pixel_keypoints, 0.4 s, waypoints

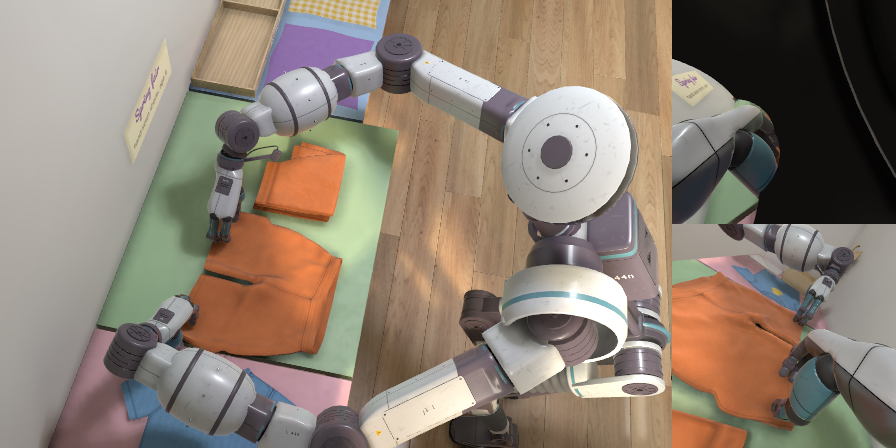R -263 6 1861, -7 56 83, -33 77 -55, 40, tips 21 28 153, 30 89 155, 6 88 155. L -345 244 1708, -1 42 91, -30 86 -40, 40, tips 22 -29 153, 30 -88 154, 6 -89 154. Base. Camera 2389, 6 -52 -85

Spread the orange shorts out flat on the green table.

R391460501399487502387519500t500500500i500499500m500500500 L338635500343675501351643499t500496500i500505500m500504500 B500500500
